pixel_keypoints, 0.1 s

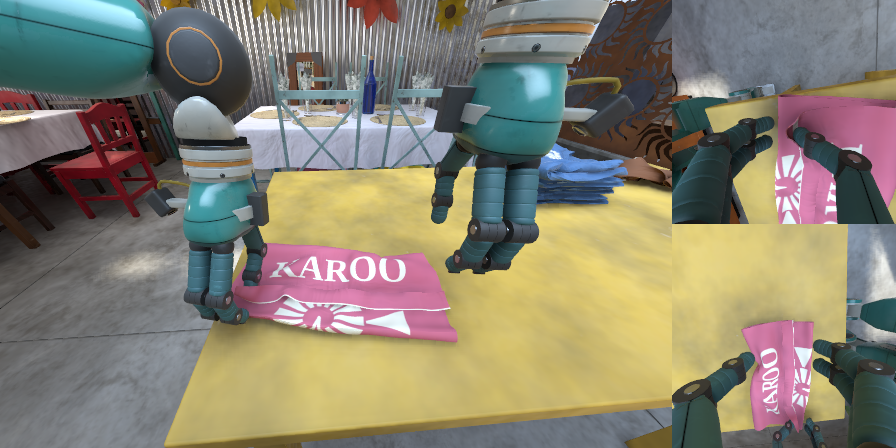R 124 9 238, -2 82 57, -4 57 -82, 64, tips 0 -41 146, 12 40 146, -12 40 146. L -115 89 273, -4 92 39, 17 -37 91, 21, tips 0 19 145, 12 -19 146, -12 -20 146. Base. Head 0 35. Camera 1059, 0 -82 -57

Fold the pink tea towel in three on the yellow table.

R665323500601479507634556491t500500500i500501500m500501500 L392464514413591498398618528t500495500i500505500m500504500 B500500500
